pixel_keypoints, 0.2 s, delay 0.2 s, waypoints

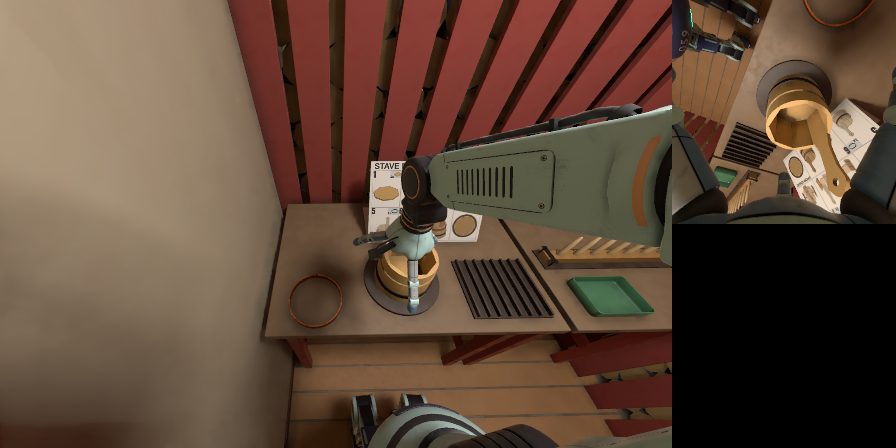R 148 94 529, 1 64 76, -3 -76 64, 142, tips 0 -109 127, 95 56 129, -95 55 129. Base. Camera 700, 0 -65 -76

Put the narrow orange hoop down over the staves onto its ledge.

R547522477545620477534526483t500500500i499500501m500500500 B499500500
